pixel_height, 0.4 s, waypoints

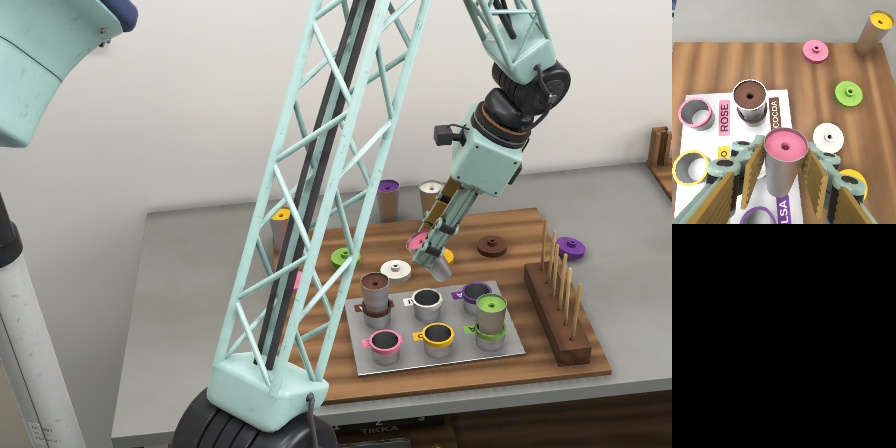R 87 907 1236, -45 89 6, 11 -1 99, 43. Base. Camera 1047, -4 57 82, 100 7 0

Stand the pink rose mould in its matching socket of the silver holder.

R391295142505499559491 B500500500
